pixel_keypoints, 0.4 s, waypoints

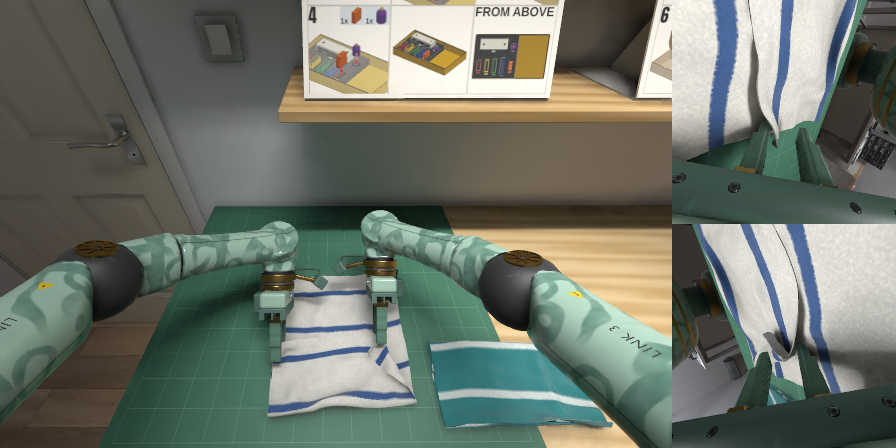R 89 225 582, -1 100 -6, 0 6 100, 30. L -114 249 557, 0 100 -7, 0 -7 -100, 29. Base. Head 0 43. Camera 1369, 0 -73 -68

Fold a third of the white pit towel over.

R547553470548649496544631507 L442570491439669508445652517 B500500500 E500500
